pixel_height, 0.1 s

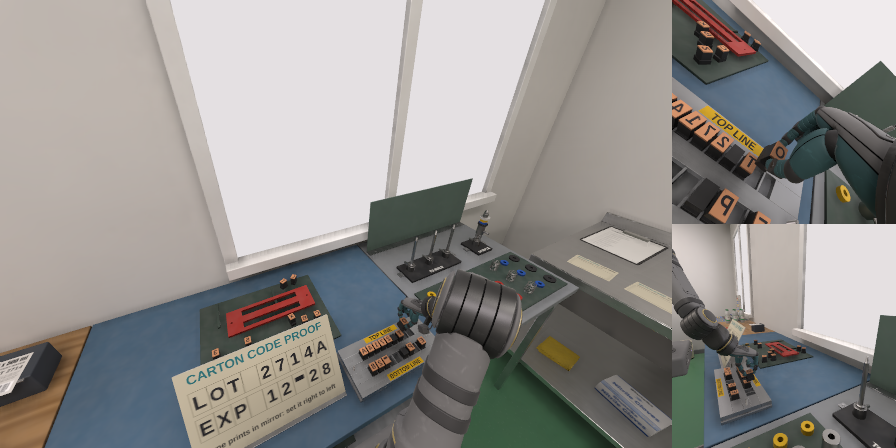R 210 655 499, -15 99 2, -42 -8 90, 9, tips 13 24 104, 13 53 105, 5 38 53. Base. Head -26 31. Camera 742, 0 52 85, 100 0 0

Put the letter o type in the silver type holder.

R408322084502498501491t501515496i502486495m500500500 B500500500
